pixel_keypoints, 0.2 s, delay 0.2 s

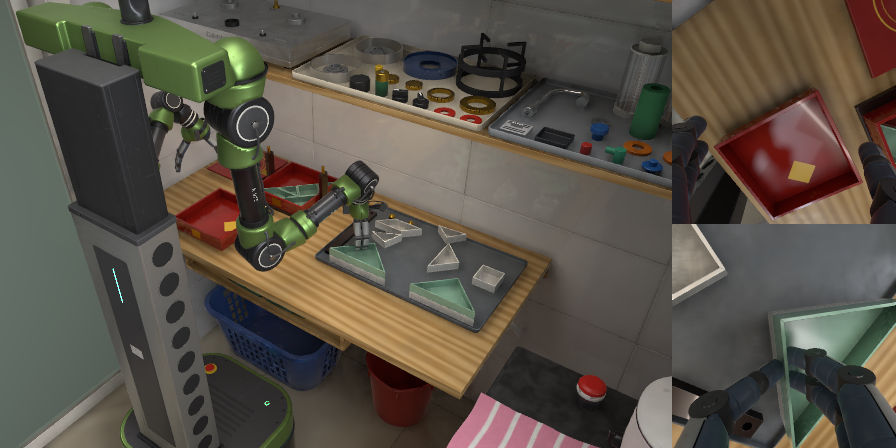R 72 61 1829, 6 94 33, 15 32 -93, 0, tips 0 -8 146, 12 8 147, -12 8 147. L -439 -200 1986, 1 81 59, 94 -20 26, 126, tips 0 75 145, 12 -74 147, -12 -74 147. Base. Camera 1183, -1 -81 -59

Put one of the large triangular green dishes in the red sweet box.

R521468497t500525484i500480489m500479488 B500500500
